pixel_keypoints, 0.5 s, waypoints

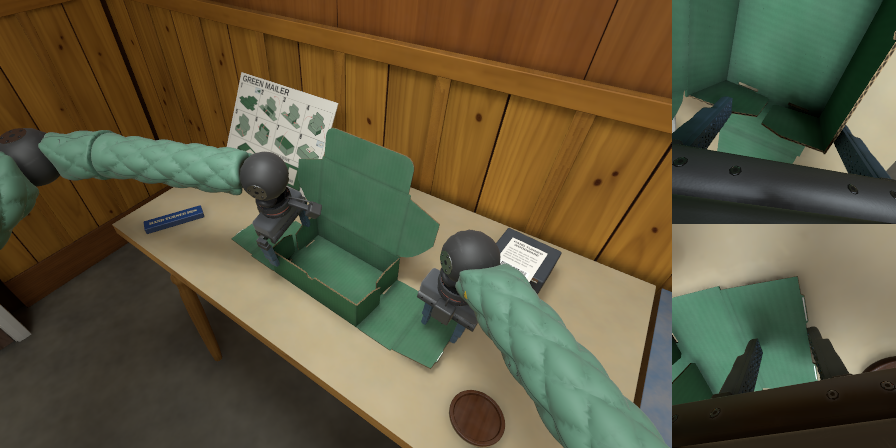R 203 199 750, -2 70 71, 78 46 -43, 52. L -103 38 870, 13 60 79, -53 72 -46, 110. Base. Camera 697, -2 -73 -69

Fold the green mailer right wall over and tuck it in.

R611573484581616485612644489 L442476509436560504471498507 B500500500
